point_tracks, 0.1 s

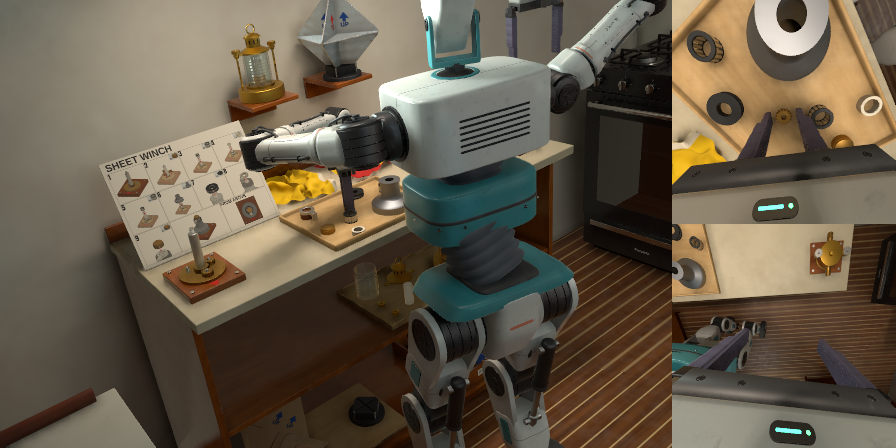R 526 -452 1749, 13 89 44, 91 -29 31, 128. L 37 -50 1872, 13 89 44, 14 42 -90, 45. Base. Camera 1648, -13 -89 -44
0: (533.7, 5.4, 1.696)
1: (510.8, 58.2, 1.726)
2: (556.2, 46.5, 1.772)
10: (342.7, 166.2, 1.820)
11: (350.0, 210.0, 1.843)
12: (346.3, 201.1, 1.901)
base: (0.000, 0.000, 0.000)

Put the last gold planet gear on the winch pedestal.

10: (342.7, 166.1, 1.820)
11: (348.9, 207.1, 1.861)
12: (347.5, 203.7, 1.883)
